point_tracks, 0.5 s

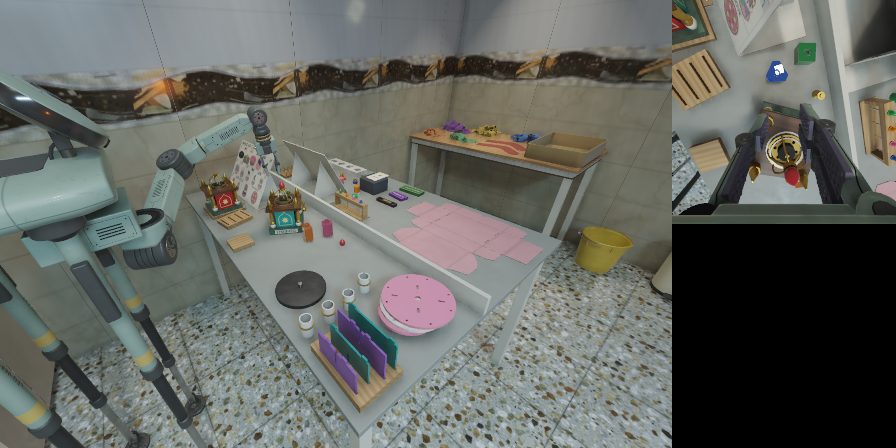R -287 -241 1261, 10 76 64, 92 -31 23, 37. Base. Camera 663, -4 -86 -51
0: (264.4, 144.6, 1.184)
1: (265.2, 171.3, 1.255)
2: (277.4, 167.9, 1.268)
base: (0.000, 0.000, 0.000)

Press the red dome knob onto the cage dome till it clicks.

0: (291.9, 148.9, 1.138)
1: (292.1, 175.9, 1.213)
2: (304.3, 171.8, 1.225)
